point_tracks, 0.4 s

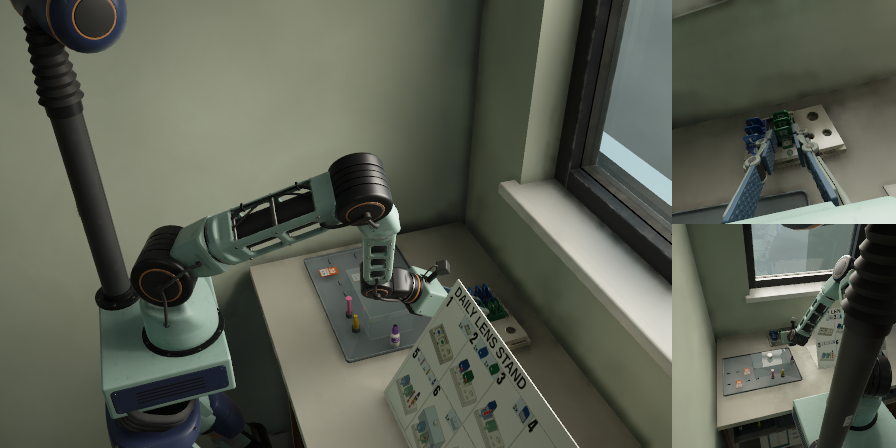R 309 184 1535, 81 27 52, 32 53 -78, 28. Base. Camera 1110, -4 -82 -58
0: (433.9, 294.3, 1.474)
1: (468.7, 299.2, 1.554)
2: (479.0, 312.6, 1.517)
base: (0.000, 0.000, 0.000)

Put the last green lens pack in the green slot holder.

0: (433.8, 295.4, 1.475)
1: (467.2, 298.0, 1.562)
2: (480.7, 315.6, 1.512)
